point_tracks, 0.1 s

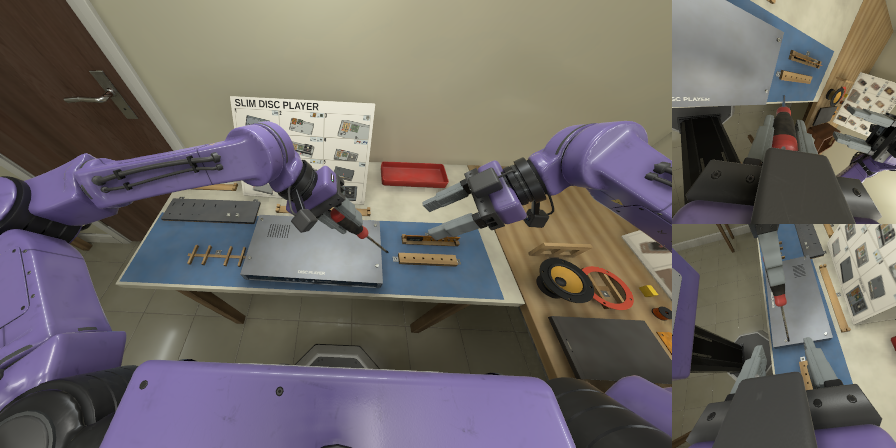R 185 -11 419, -70 37 61, 6 -82 57, 55. L 26 -5 449, 64 46 62, 77 -41 -49, 30. Base. Head 2 55. Camera 590, 0 -57 -82
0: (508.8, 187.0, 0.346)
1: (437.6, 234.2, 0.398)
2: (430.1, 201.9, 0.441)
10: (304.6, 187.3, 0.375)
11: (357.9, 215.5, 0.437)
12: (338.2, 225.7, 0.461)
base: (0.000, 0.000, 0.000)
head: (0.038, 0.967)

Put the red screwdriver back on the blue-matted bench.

0: (454.9, 194.7, 0.368)
1: (393.7, 237.9, 0.420)
2: (390.7, 206.7, 0.462)
10: (317.2, 191.8, 0.382)
11: (366.3, 220.2, 0.443)
12: (358.5, 223.9, 0.456)
